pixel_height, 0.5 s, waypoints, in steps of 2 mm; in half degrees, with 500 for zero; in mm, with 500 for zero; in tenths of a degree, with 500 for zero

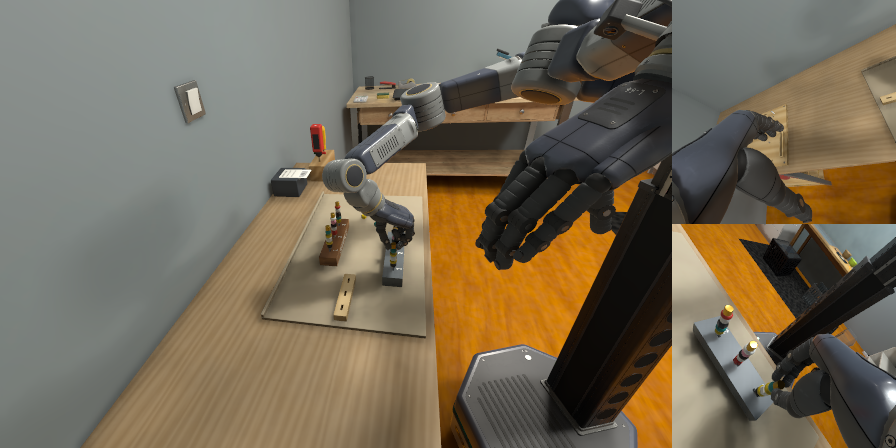R 100 479 630, 0 100 0, 97 0 24, 7, tips 15 35 125, 24 57 126, 6 57 125, -10 40 66, -21 39 60. L 189 195 259, 0 100 0, 99 0 15, 96, tips 15 12 123, 21 -106 124, 4 -106 125, -13 -107 122, -28 -104 102. Base. Camera 1402, -4 55 84, 100 8 0

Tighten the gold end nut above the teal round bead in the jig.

R392242461499610501493t502514496i498492498m500495498r500500497l501500497 L544230603500500500500 B500500500
